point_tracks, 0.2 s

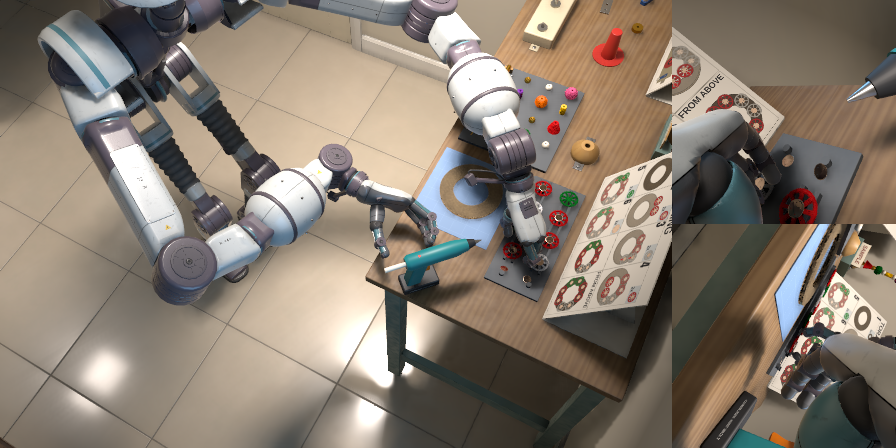R 163 47 1563, 29 91 -30, 95 -24 20, 89, tips 22 3 154, 30 113 155, 6 113 154. L 426 52 1582, 9 50 86, -42 -77 49, 37, tips 22 -18 143, 22 -99 144, 9 -54 93. Base. Camera 1476, -8 -48 -88
0: (389.3, 196.6, 1.599)
1: (383.3, 249.0, 1.552)
2: (427.2, 237.7, 1.574)
3: (0.022, 0.003, 0.154)
4: (0.030, 0.113, 0.155)
5: (0.006, 0.113, 0.154)
10: (524.7, 219.5, 1.479)
11: (510.1, 235.8, 1.596)
12: (523.6, 254.9, 1.568)
13: (0.022, -0.018, 0.143)
14: (0.022, -0.099, 0.144)
15: (0.009, -0.054, 0.093)
base: (0.000, 0.000, 0.000)

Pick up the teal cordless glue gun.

0: (389.2, 196.6, 1.599)
1: (383.1, 249.0, 1.552)
2: (427.2, 237.6, 1.574)
3: (0.022, 0.003, 0.153)
10: (524.4, 219.6, 1.480)
11: (509.8, 235.9, 1.598)
12: (523.4, 255.2, 1.569)
